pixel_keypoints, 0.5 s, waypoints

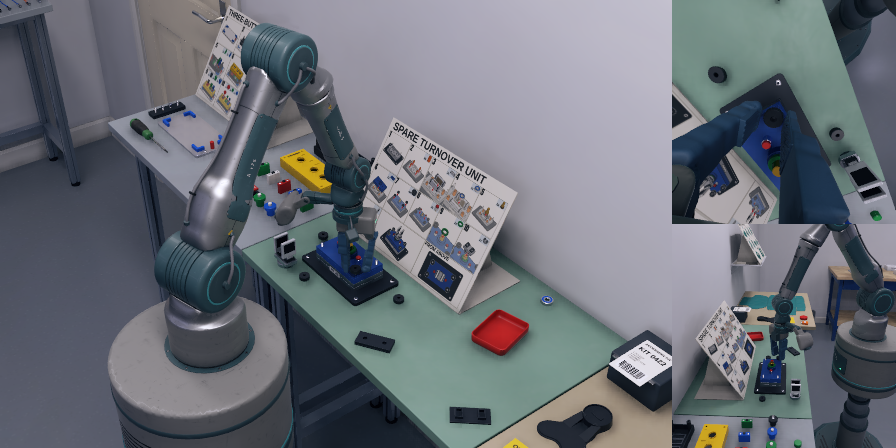R 30 92 2072, 2 82 57, -98 -9 17, 29. Base. Camera 2218, -2 -81 -58

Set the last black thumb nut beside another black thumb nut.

R516490504520565497516544512 B500500500
